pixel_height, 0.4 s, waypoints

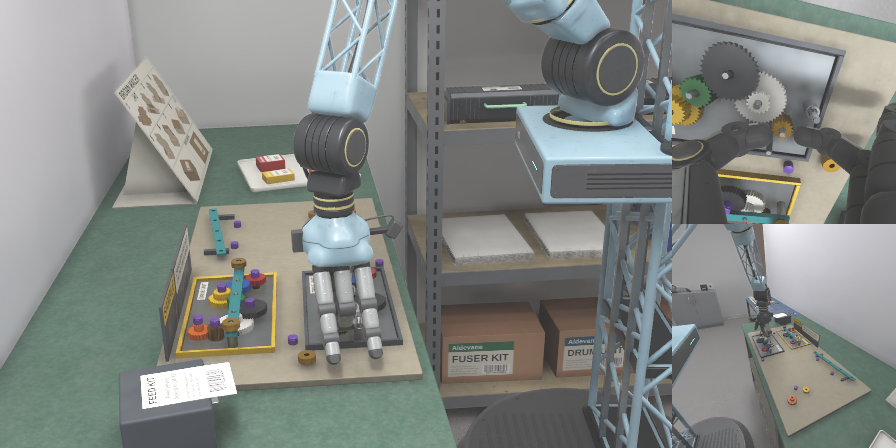R -15 602 1110, 1 100 -2, 19 -2 -98, 22, tips 0 -24 158, 30 114 166, 0 21 160, -30 116 165. Base. Camera 639, -1 37 93, 100 3 0

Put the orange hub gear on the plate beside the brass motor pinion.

R338316041500500500502t500500500i500505496m500501500r500508493 B500500500
